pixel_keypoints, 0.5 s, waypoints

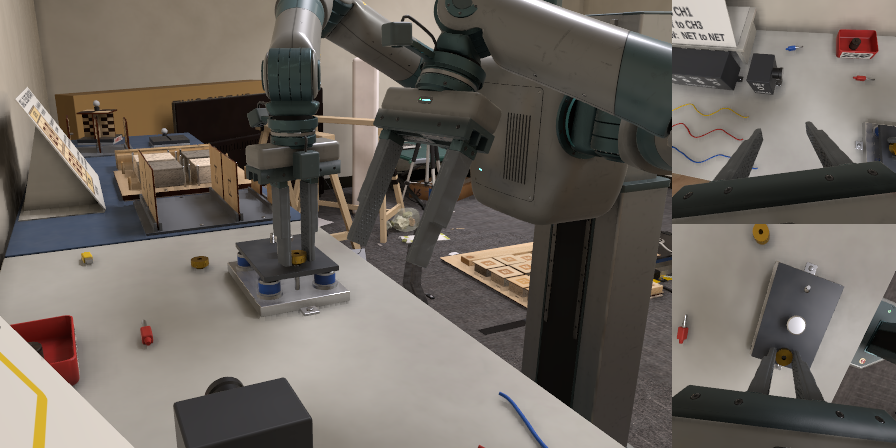R -59 45 884, 1 96 29, 84 -17 52, 29. L 55 20 628, -36 93 -3, -63 -22 74, 80. Base. Camera 371, -1 -96 -29

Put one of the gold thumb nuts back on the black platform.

R458427501442552495478538507 L590370500 B500500500
